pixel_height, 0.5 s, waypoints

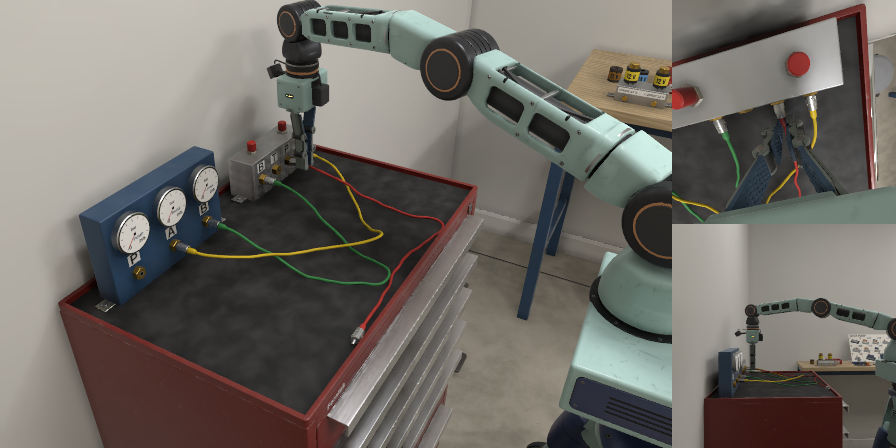R -63 590 1132, 0 100 0, 48 0 87, 7. Base. Camera 646, 0 55 83, 100 0 0

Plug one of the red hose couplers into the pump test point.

R304152068499494500525 B500500500
